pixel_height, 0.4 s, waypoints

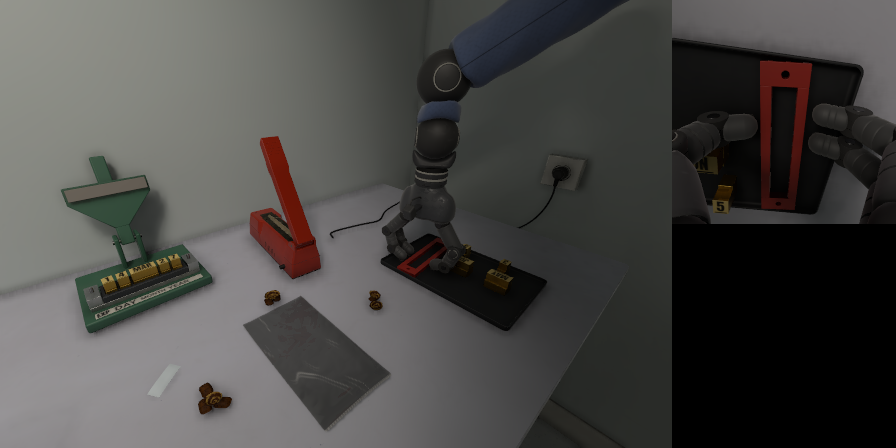R 181 363 559, 0 100 0, -71 0 70, 49, tips 0 -36 159, 15 35 161, -15 35 161. Base. Camera 370, 0 44 90, 100 0 0

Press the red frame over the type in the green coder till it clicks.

R419261006500500500491t500505499i500495499m500495499 B500500500
